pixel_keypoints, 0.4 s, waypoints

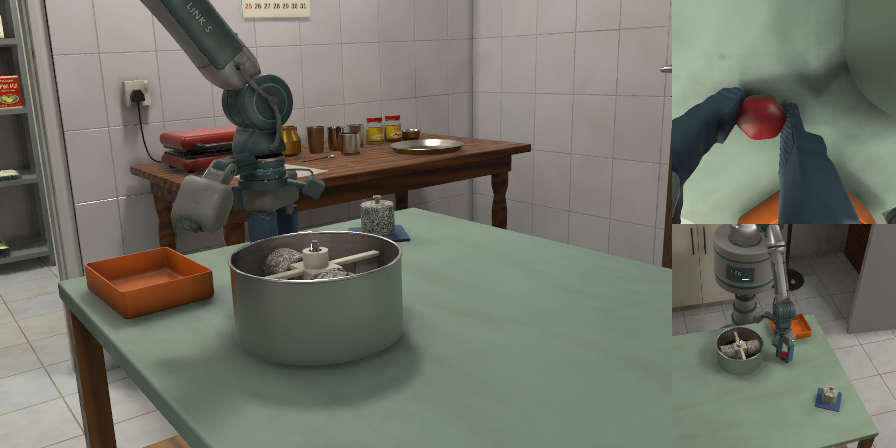R -92 77 973, 5 97 24, -43 24 -87, 41. Camera 1101, -5 -97 -24

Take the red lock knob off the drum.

R428457499449567507421593493
